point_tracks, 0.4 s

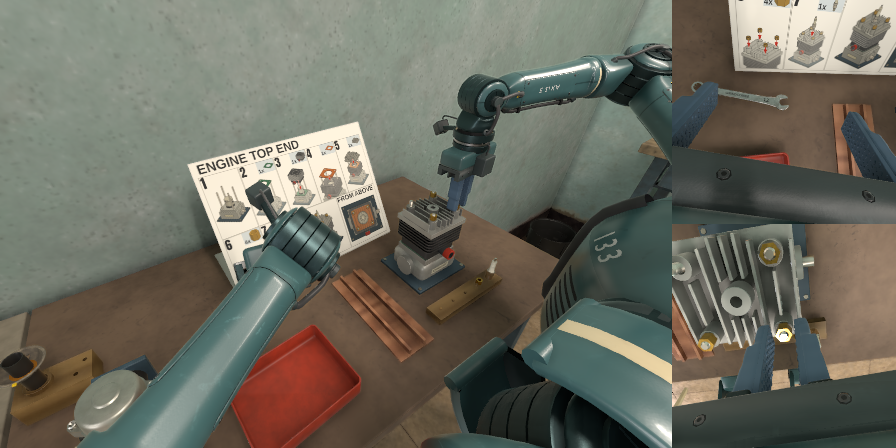R 251 -46 643, 2 81 58, 79 -37 49, 20. L -86 63 502, -25 20 95, 92 -25 30, 110. Base. Camera 525, -2 -81 -58
0: (469.2, 145.4, 0.573)
1: (450.4, 204.2, 0.633)
2: (461.8, 197.8, 0.652)
10: (290.4, 254.3, 0.388)
11: (319.4, 251.0, 0.521)
12: (241.1, 273.8, 0.482)
base: (0.000, 0.000, 0.000)

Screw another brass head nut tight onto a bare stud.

0: (469.0, 145.2, 0.572)
1: (454.4, 203.8, 0.633)
2: (457.4, 197.9, 0.651)
10: (290.3, 254.3, 0.388)
11: (319.3, 251.1, 0.521)
12: (241.0, 273.9, 0.482)
